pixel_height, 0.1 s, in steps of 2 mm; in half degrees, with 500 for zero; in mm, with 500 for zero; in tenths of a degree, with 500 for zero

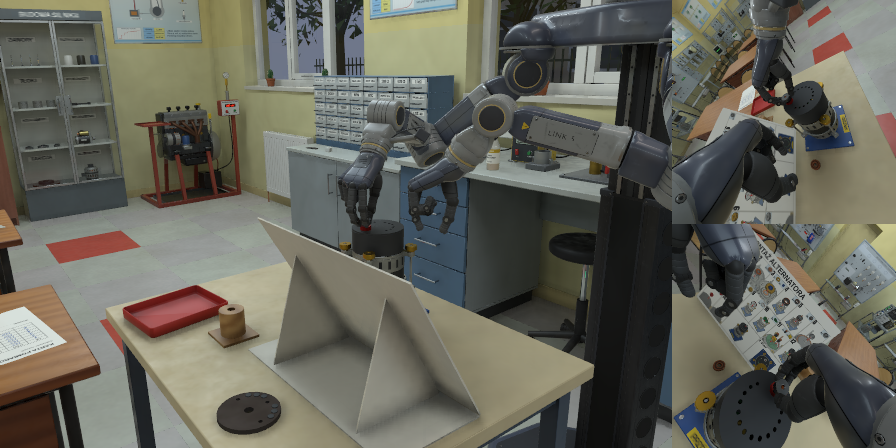R 54 319 1127, 0 100 -1, -56 -1 -83, 14, tips 12 32 123, 24 60 125, 6 62 125, -10 41 57, -21 41 52. L 171 299 1004, 0 100 0, 87 0 -49, 17, tips 15 -24 124, 15 -70 125, 6 -43 74, -10 -41 66, -21 -39 59. Base. Camera 1360, -1 28 96, 100 3 0

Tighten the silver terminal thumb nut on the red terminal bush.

R365218521500534500487t508532485i497485494m499483492r500500500l500500499 L431224531500500500499t500500500i500500500m500500500r500500500l500500500 B500500500
